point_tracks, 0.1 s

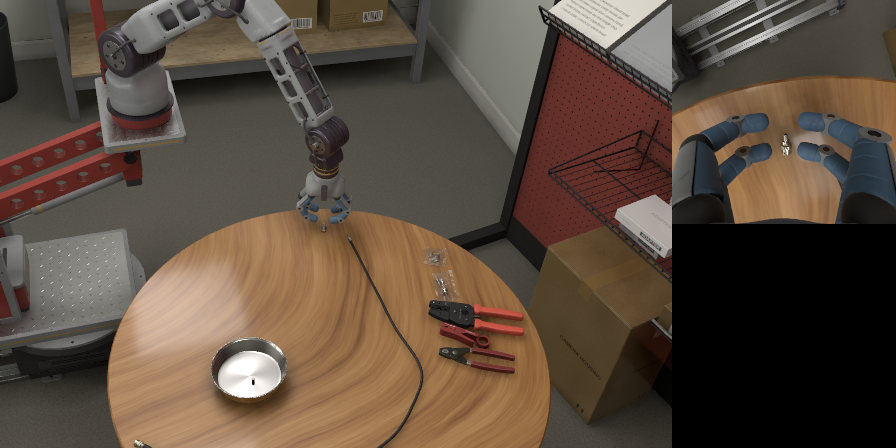R -30 -17 1890, -4 71 70, 100 8 -2, 28, tips 18 -22 130, 18 22 130, -18 22 131, -18 -22 131. Camera 1256, 5 -75 -66
0: (324.6, 179.7, 1.806)
1: (313.4, 215.2, 1.891)
2: (332.7, 216.7, 1.890)
3: (0.018, -0.022, 0.130)
4: (0.018, 0.022, 0.130)
5: (-0.018, 0.022, 0.131)
6: (-0.018, -0.022, 0.131)

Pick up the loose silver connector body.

0: (324.7, 179.8, 1.806)
1: (313.7, 215.3, 1.891)
2: (332.6, 216.8, 1.890)
3: (0.018, -0.021, 0.130)
4: (0.018, 0.021, 0.130)
5: (-0.018, 0.021, 0.131)
6: (-0.018, -0.021, 0.130)
